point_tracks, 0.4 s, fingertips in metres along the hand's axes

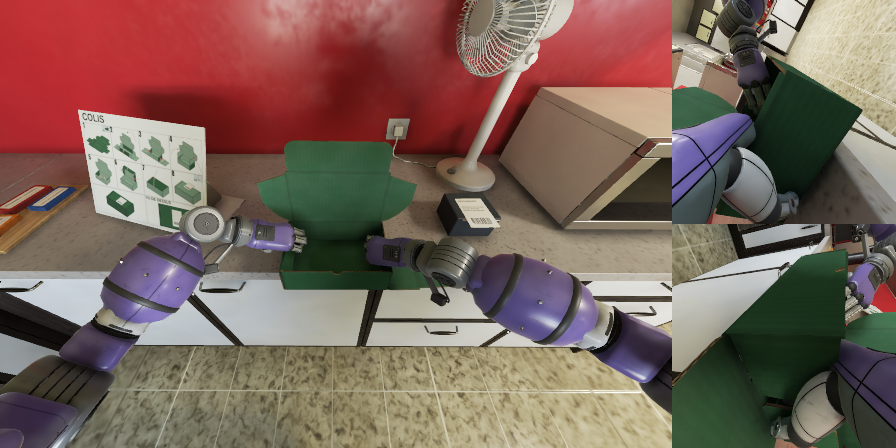R 113 68 598, 7 -5 100, -100 -4 6, 0, tips 13 33 125, 20 45 124, 4 48 123, -13 47 121. L -119 63 590, 17 27 95, -99 5 16, 11, tips 15 -35 122, 21 -61 124, 4 -60 124, -12 -62 122. Base. Head 0 46. Camera 1386, 0 -69 -72
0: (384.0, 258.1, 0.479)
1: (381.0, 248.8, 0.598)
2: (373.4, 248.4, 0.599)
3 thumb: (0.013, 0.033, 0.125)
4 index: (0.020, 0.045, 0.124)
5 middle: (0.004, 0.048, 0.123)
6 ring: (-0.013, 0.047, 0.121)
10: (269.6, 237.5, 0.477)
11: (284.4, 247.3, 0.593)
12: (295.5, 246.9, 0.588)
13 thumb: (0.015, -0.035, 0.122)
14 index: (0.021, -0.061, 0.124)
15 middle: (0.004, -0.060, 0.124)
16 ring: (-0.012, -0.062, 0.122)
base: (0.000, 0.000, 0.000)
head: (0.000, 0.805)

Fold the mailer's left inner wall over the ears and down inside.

0: (384.1, 261.5, 0.488)
1: (381.4, 251.8, 0.607)
2: (374.0, 251.5, 0.609)
3 thumb: (0.016, 0.052, 0.119)
4 index: (0.020, 0.039, 0.122)
5 middle: (0.004, 0.047, 0.123)
6 ring: (-0.012, 0.046, 0.120)
10: (269.1, 237.6, 0.478)
11: (285.9, 247.4, 0.593)
12: (293.1, 247.1, 0.590)
13 thumb: (0.017, -0.054, 0.116)
14 index: (0.021, -0.053, 0.122)
15 middle: (0.005, -0.053, 0.122)
16 ring: (-0.012, -0.058, 0.122)
